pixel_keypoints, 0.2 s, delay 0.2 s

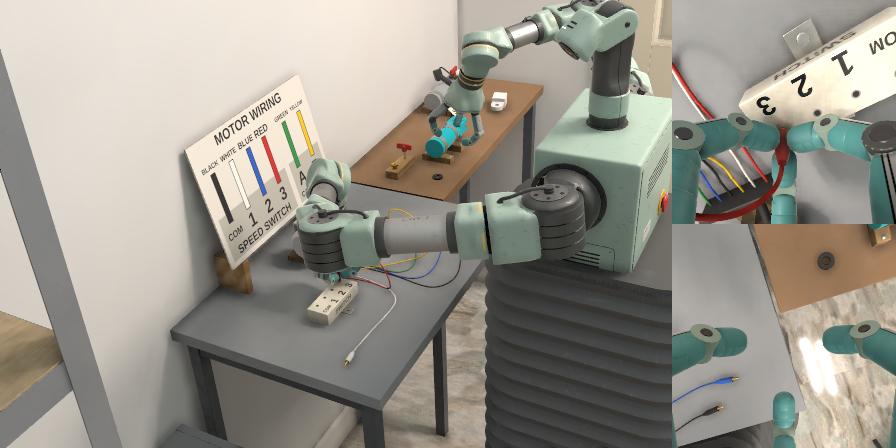R 279 -216 2015, -15 69 71, 97 -5 25, 60, tips 0 -37 139, 33 19 140, -33 19 139. L 5 114 1804, 9 85 52, -51 48 -71, 8, tips 0 11 132, 11 -6 133, -11 -6 133. Base. Camera 1076, -9 -85 -52

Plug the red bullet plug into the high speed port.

R628304500601364501630363500t500500500i500500500m500500500 L496507500499582502504574499t500489492i485509488m516508488 B500500500
